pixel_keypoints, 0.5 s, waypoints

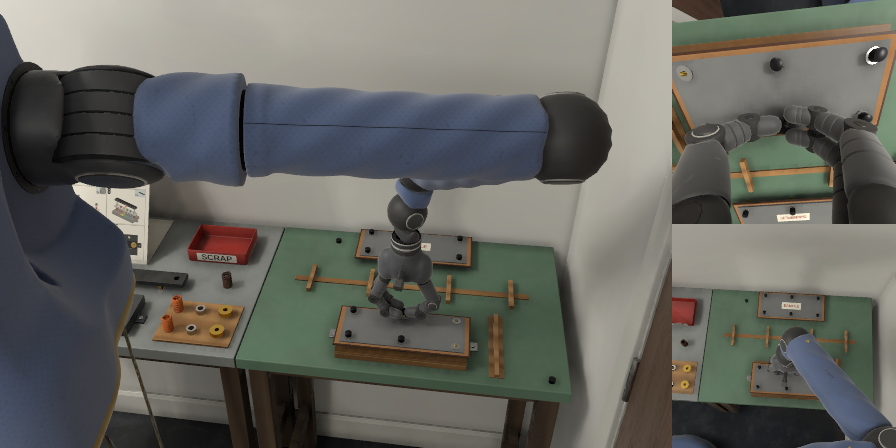R 143 190 1530, 2 81 58, -95 -16 27, 3, tips 0 -15 159, 15 9 159, -15 13 160. Base. Camera 1909, -3 -82 -57

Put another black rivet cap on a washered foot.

R568571503570637504562635502t500503499i500501500m500496499
